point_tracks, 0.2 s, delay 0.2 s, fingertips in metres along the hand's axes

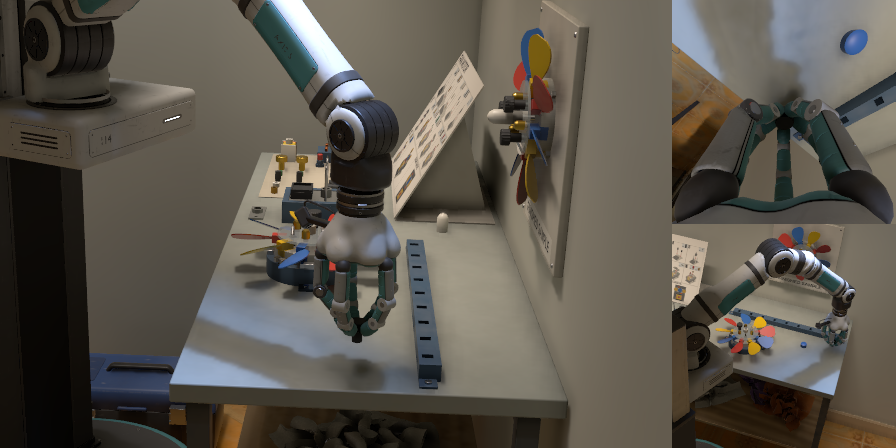R 26 125 1375, -3 95 31, 99 6 -11, 18, tips 0 -14 147, 14 -5 147, 10 14 147, -12 15 147, -16 -5 146. Camera 614, 3 -95 -31
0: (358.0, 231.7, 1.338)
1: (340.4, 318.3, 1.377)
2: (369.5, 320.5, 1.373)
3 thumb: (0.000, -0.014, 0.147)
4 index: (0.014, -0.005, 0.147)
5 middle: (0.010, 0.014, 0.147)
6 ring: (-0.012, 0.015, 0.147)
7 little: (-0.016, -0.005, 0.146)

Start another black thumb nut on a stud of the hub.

0: (343.6, 177.3, 1.394)
1: (332.8, 264.1, 1.426)
2: (348.1, 261.9, 1.436)
3 thumb: (0.000, 0.000, 0.139)
4 index: (-0.005, 0.002, 0.135)
5 middle: (-0.002, -0.003, 0.135)
6 ring: (0.001, -0.001, 0.135)
7 little: (0.001, 0.001, 0.136)
